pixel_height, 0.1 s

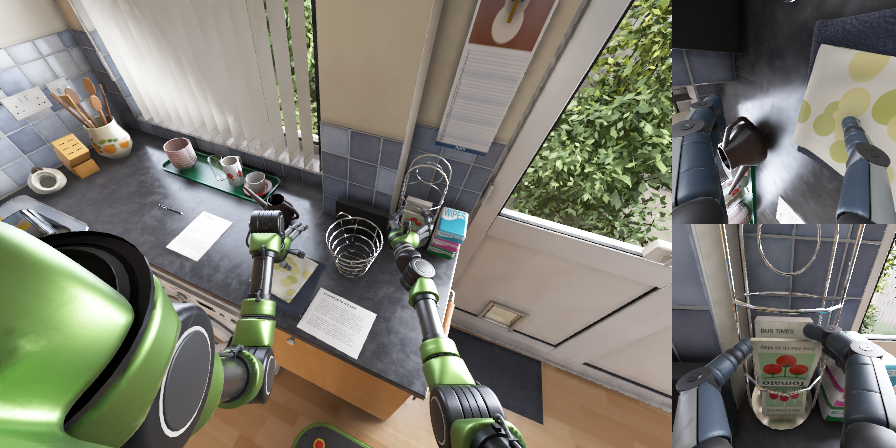R 253 684 631, 44 0 90, 89 -13 -44, 64, tips 0 -42 145, 12 29 145, -12 49 146. L -138 777 570, 28 75 60, -31 66 -68, 126, tips 0 75 145, 12 -74 147, -12 -74 147. Camera 857, 0 76 65, 100 0 0

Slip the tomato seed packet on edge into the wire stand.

R413214164491500505485t500510499i500501500m500483499 L294246080t500500500
